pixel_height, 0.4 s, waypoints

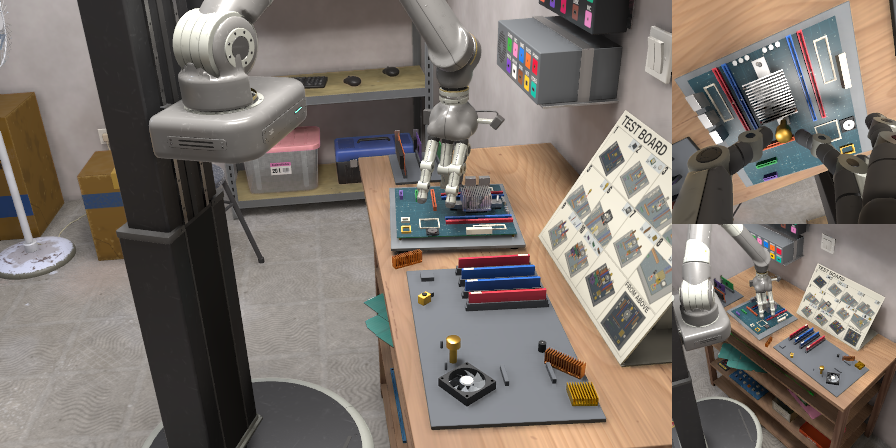R 212 620 1389, 0 100 0, -46 0 -89, 28, tips 0 -27 175, 30 107 170, 0 24 178, -30 108 170. Base. Camera 717, -3 46 89, 100 7 0

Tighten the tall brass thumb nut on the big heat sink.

R452179097501398500501t500499500i500517487m500501500r500516488 B500500500
